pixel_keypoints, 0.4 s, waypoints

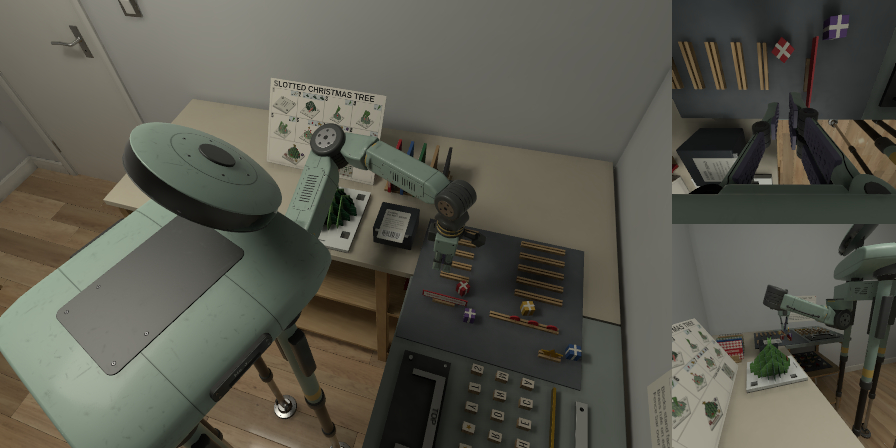R 281 101 1145, 8 63 77, -34 75 -57, 12. Base. Camera 1097, -9 -63 -77

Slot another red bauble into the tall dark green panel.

R668566471658596473657611473 B500500500
